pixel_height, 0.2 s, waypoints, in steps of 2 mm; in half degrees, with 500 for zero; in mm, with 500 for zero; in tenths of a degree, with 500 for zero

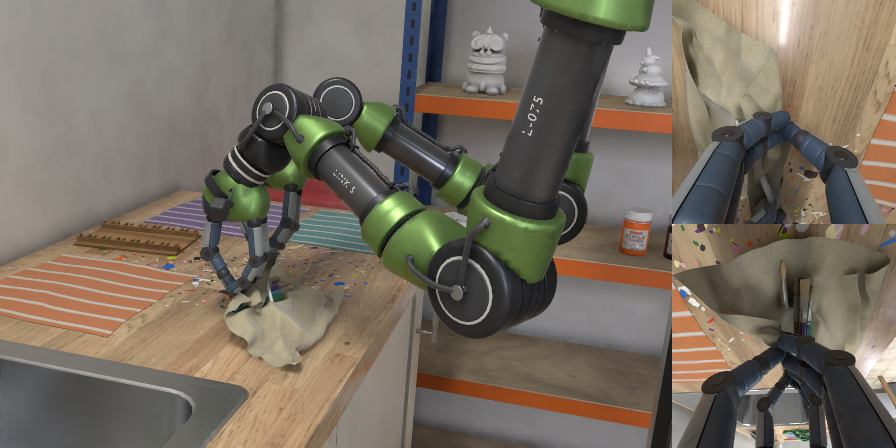R -90 338 1080, -14 93 -35, 95 3 -30, 0, tips 0 -8 145, 12 2 146, -12 4 147. L -119 361 985, 0 100 -6, -97 2 25, 0, tips 0 4 146, 12 -2 146, -12 -6 148. Base. Camera 1330, 1 27 96, 100 -5 0

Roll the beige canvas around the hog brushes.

R262245496t500514493i500489495m500487494 Lt500485492i500509496m500515493
